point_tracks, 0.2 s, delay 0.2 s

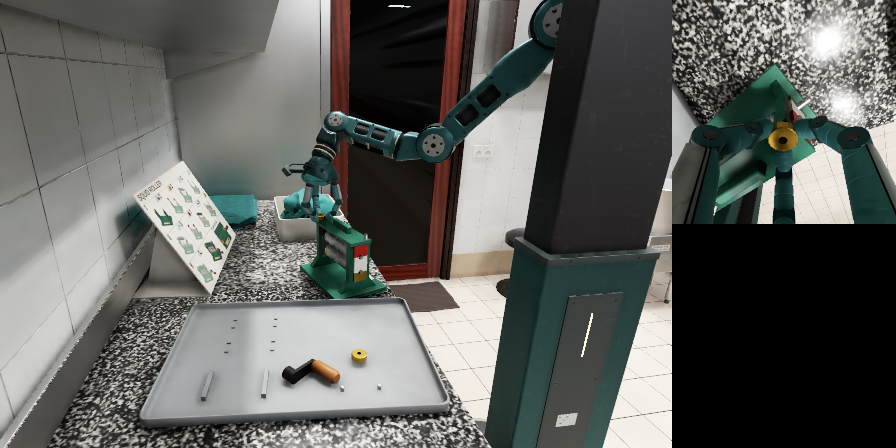R -42 -24 1129, 0 94 34, 66 -25 71, 23, tips 0 -21 151, 17 10 151, -17 10 151. Base. Camera 1358, 1 -94 -33
0: (318.9, 171.0, 1.089)
1: (314.0, 216.1, 1.114)
2: (324.9, 212.3, 1.145)
3: (0.000, -0.021, 0.151)
4: (0.017, 0.010, 0.151)
5: (-0.017, 0.010, 0.151)
base: (0.000, 0.000, 0.000)

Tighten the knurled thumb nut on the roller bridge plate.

0: (319.2, 170.7, 1.089)
1: (314.5, 214.0, 1.128)
2: (324.7, 213.8, 1.130)
3: (0.000, -0.002, 0.141)
4: (-0.007, -0.004, 0.136)
5: (0.007, -0.004, 0.136)
